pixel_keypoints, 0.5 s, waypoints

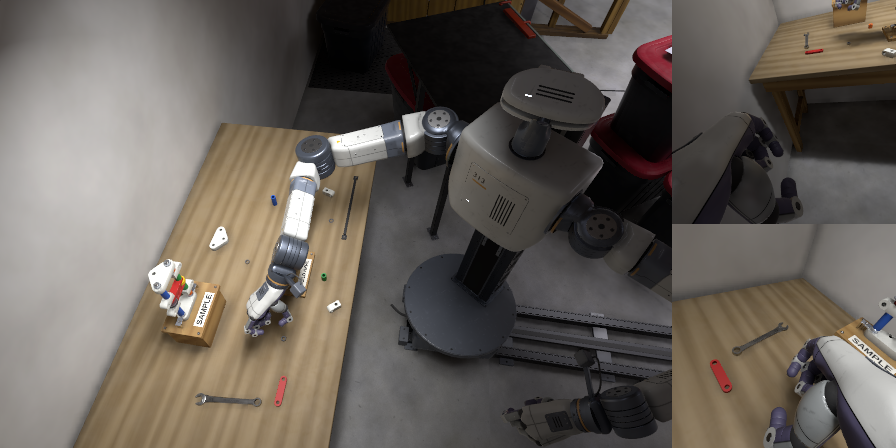R -159 267 1081, 19 80 57, -91 36 -20, 24, tips 17 20 106, 16 74 107, 7 44 74, -10 40 66, -22 39 60. L 396 400 939, -11 26 96, 94 -28 18, 16, tips 18 -26 107, 17 -68 108, 6 -44 74, -10 -40 66, -21 -39 59. Base. Camera 1157, -4 -56 -83

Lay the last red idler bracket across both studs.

R444666518455718507436712522t500500500i500500500m500500500r500500500l500500500 L711786500685769499673776501t500500500i501500500m500500499r500500500l500500500 B500500500
